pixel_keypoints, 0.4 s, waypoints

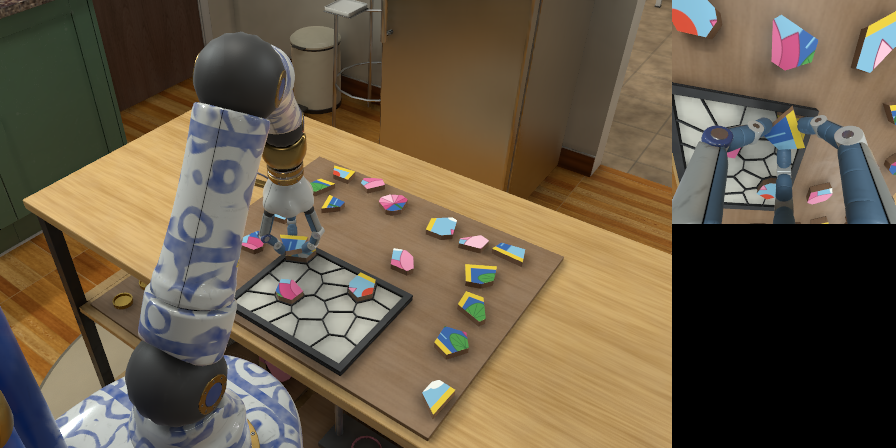R -78 31 1194, 3 75 66, 83 -39 40, 34, tips 0 -24 147, 22 13 146, -23 13 147. Base. Camera 828, -2 -78 -62

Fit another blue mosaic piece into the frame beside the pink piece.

R436473466435562466442539472t500508497i490494496m511492496 B500500500
